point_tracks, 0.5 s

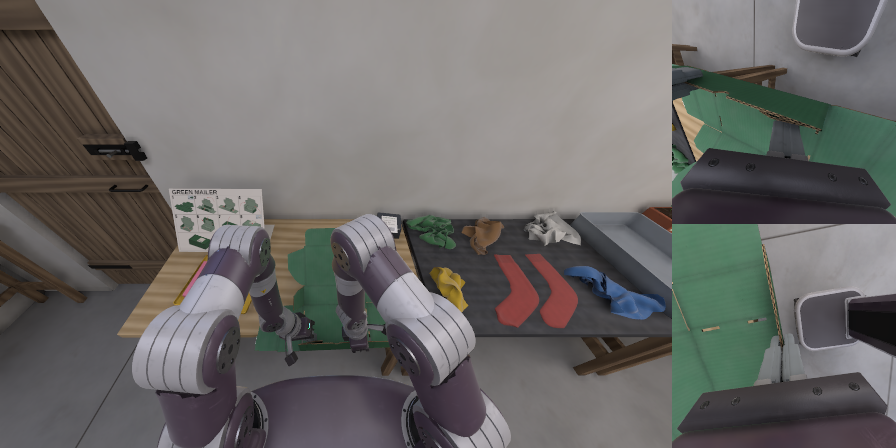R 85 387 727, 21 71 67, 4 68 -73, 6. L -78 381 749, 42 61 67, -91 28 32, 0. Base. Camera 843, 0 -73 -69
0: (355.9, 327.9, 0.646)
1: (360.8, 338.2, 0.736)
2: (361.7, 346.8, 0.717)
10: (291.9, 326.3, 0.668)
11: (309.2, 337.2, 0.752)
12: (314.4, 336.5, 0.745)
base: (0.000, 0.000, 0.000)

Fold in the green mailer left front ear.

0: (355.9, 328.1, 0.647)
1: (361.0, 339.3, 0.735)
2: (361.8, 346.0, 0.720)
10: (285.0, 308.1, 0.679)
11: (301.5, 321.9, 0.762)
12: (306.5, 322.2, 0.754)
